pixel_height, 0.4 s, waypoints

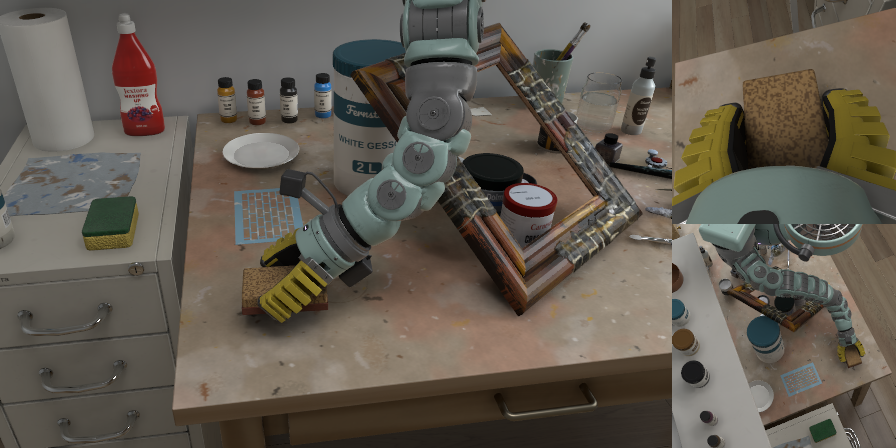R -73 468 576, -77 63 -6, -7 1 100, 56. Camera 515, 0 55 83, 100 0 0

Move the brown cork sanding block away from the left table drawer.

R299280025500530500488
